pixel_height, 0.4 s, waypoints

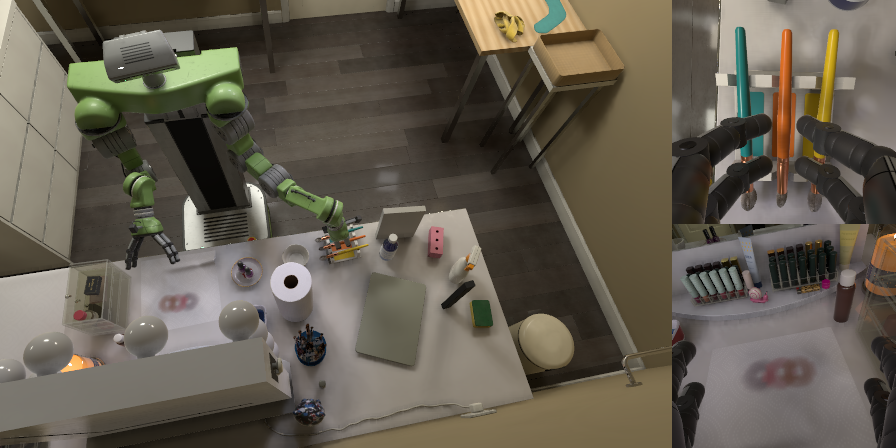R -563 1292 465, 15 52 -84, -99 12 -10, 126, tips 18 -74 147, 18 74 147, -18 73 147, -18 -74 147. L 71 1385 600, 20 98 5, 24 0 -97, 18, tips 18 17 147, 18 -17 147, -18 -16 146, -18 17 147. Base. Camera 1472, 3 90 43, 100 -3 0

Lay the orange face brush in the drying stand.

R152261180500500500500t500500500i500500500m500500500r500500500 L342231142499499501530t500517500i500484500m500484500r500516500 B500499500
